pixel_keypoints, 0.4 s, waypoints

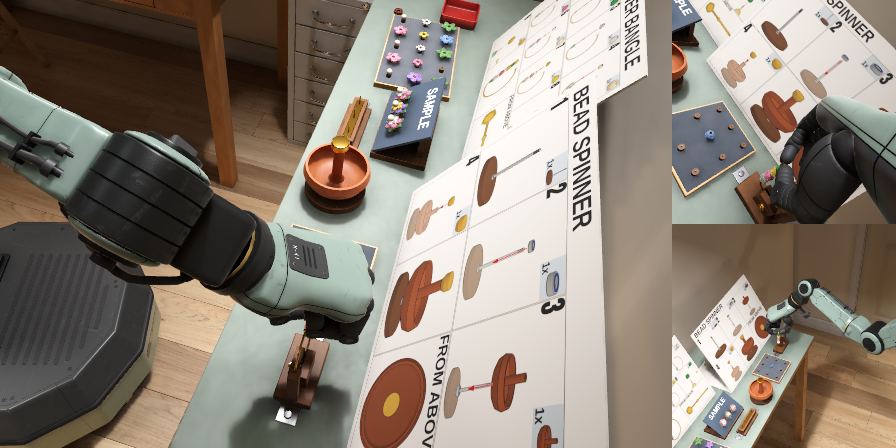R -23 96 545, -8 60 80, 98 -8 16, 0, tips 22 44 128, 25 67 131, 8 54 84, -13 50 75. Camera 598, 8 -60 -80

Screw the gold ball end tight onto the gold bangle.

R483540501466636500488633501t500495500i500505500m500500500r500500500
